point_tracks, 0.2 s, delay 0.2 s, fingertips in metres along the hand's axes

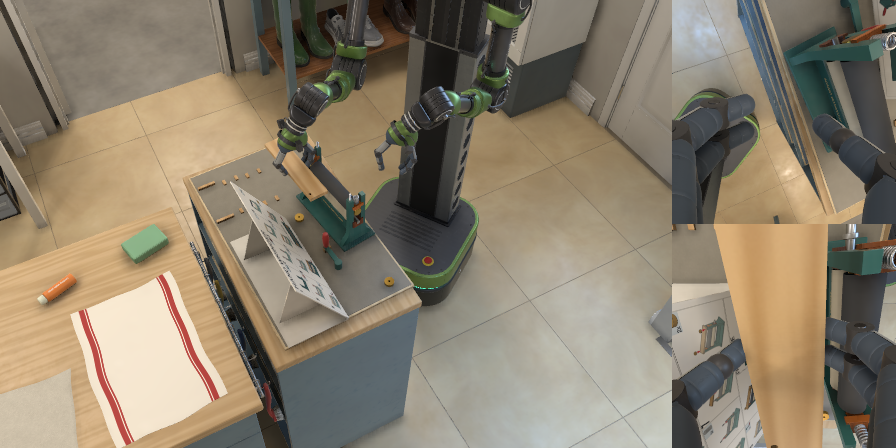R -121 -169 1996, 2 61 79, 83 -45 33, 52, tips 0 -34 145, 12 34 147, -12 34 146. L 165 -167 1977, -19 74 64, -98 -8 -20, 44, tips 0 31 146, 12 -30 147, -12 -30 146. Base. Camera 2571, -2 -62 -79
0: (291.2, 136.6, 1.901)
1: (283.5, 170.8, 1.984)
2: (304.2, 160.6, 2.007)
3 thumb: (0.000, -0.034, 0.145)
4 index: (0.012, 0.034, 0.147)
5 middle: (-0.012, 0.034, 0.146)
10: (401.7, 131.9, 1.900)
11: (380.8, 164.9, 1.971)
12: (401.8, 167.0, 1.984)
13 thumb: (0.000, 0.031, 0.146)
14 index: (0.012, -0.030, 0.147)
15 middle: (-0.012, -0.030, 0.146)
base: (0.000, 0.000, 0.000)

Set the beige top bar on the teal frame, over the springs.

0: (311.4, 139.1, 1.854)
1: (305.3, 173.0, 1.940)
2: (321.7, 164.4, 1.959)
3 thumb: (0.000, -0.007, 0.136)
4 index: (0.012, 0.012, 0.142)
5 middle: (-0.012, 0.012, 0.141)
10: (401.9, 131.9, 1.900)
11: (380.8, 164.9, 1.971)
12: (402.0, 167.0, 1.984)
13 thumb: (0.000, 0.031, 0.145)
